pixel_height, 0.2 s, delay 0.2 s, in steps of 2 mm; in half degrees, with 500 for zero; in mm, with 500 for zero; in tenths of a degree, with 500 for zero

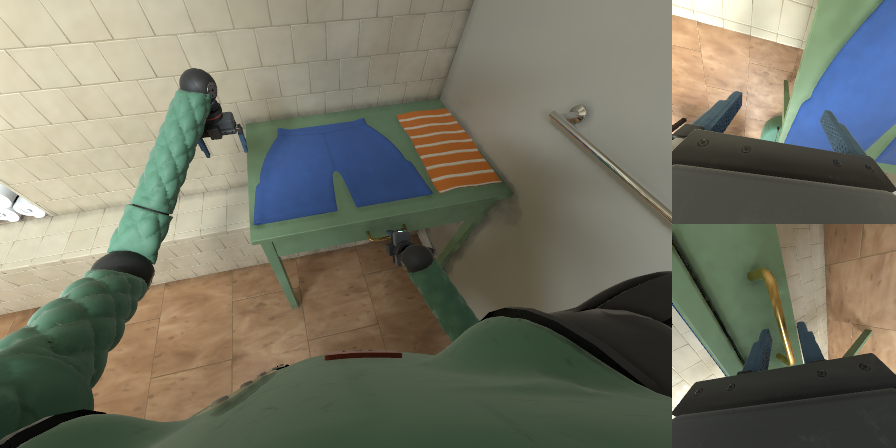R 193 793 472, -16 67 73, 14 75 -65, 36. L -359 572 676, 0 100 0, 98 0 21, 110. Base. Camera 1535, 0 83 56, 100 0 0

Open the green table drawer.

R387236364500500500500 L225150481 B500500500
